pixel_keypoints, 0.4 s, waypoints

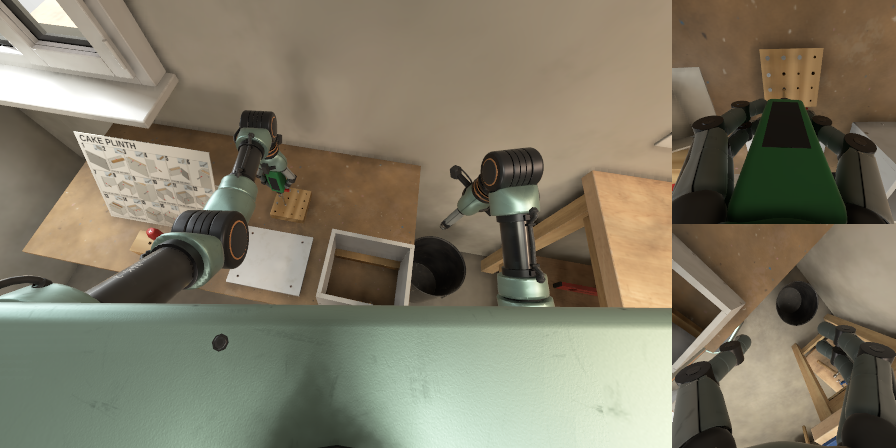R 306 -25 697, 4 29 96, 78 -61 15, 74, tips 0 -46 145, 12 45 146, -12 45 147. L -178 -128 864, 1 43 90, 96 24 -12, 35, tips 0 27 145, 12 -25 146, -12 -25 146. Base. Camera 893, 0 -42 -91

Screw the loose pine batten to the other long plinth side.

R642456500606502499634466501t500500500i500500500m500500500 L434400500448437504435438496t500457476i500535484m500535484 B500500500
